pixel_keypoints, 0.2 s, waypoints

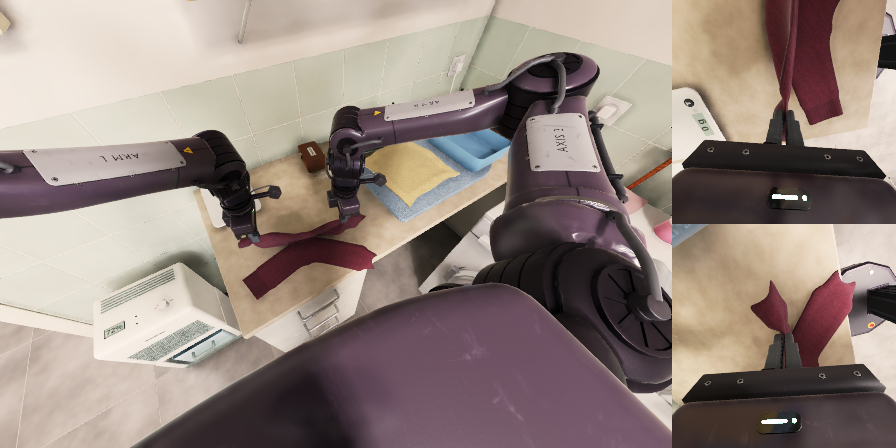R 22 -20 662, -1 54 84, 25 81 -52, 4. L -224 34 623, 0 60 80, 25 78 -58, 4. Base. Camera 1492, 0 -57 -82

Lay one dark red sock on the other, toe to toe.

R511470512507500514509513508 L408497516422543508422529516 B500500500
